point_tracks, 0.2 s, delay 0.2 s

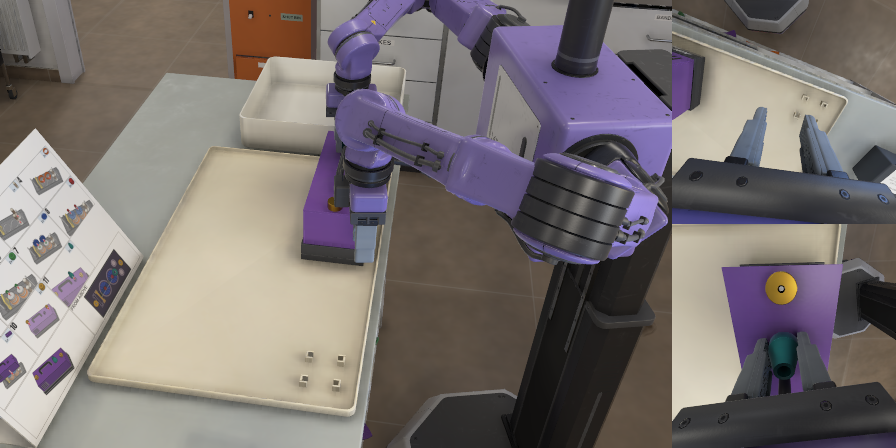R 27 -158 1402, -2 79 62, 100 1 2, 31. L 41 29 1058, -2 79 62, 3 62 -79, 39. Base. Camera 1742, 2 -79 -62
0: (350.8, 88.5, 1.328)
1: (335.6, 143.1, 1.401)
2: (361.3, 143.5, 1.402)
10: (366.6, 176.3, 0.984)
11: (363.5, 255.6, 1.035)
12: (361.3, 230.4, 1.081)
base: (0.000, 0.000, 0.000)

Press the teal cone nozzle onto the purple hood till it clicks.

0: (350.6, 87.0, 1.326)
1: (332.4, 141.7, 1.399)
2: (364.2, 142.2, 1.401)
10: (366.3, 176.2, 0.984)
11: (363.3, 255.6, 1.034)
12: (361.1, 230.4, 1.081)
